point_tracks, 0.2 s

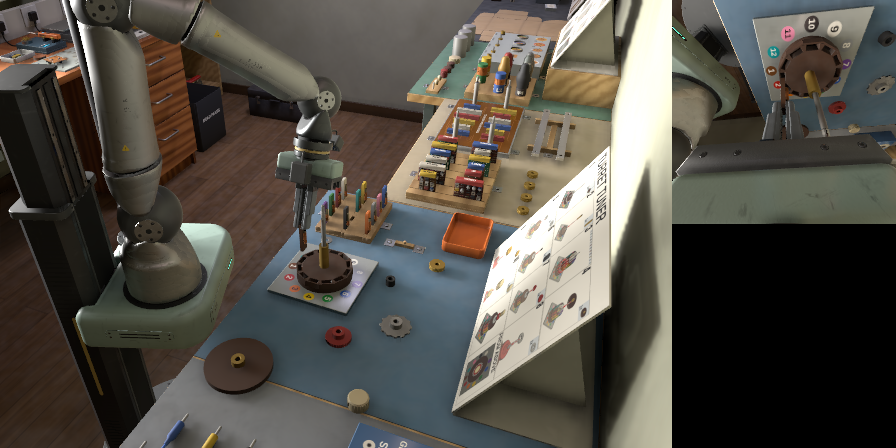R -62 -4 1045, -14 96 25, 91 23 -34, 5. Base. Camera 703, -1 -82 -57
0: (310.2, 156.2, 1.015)
1: (295.5, 219.2, 1.049)
2: (307.4, 222.2, 1.040)
base: (0.000, 0.000, 0.000)

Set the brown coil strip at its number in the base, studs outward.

0: (308.7, 164.2, 1.019)
1: (295.3, 227.1, 1.051)
2: (305.0, 229.6, 1.044)
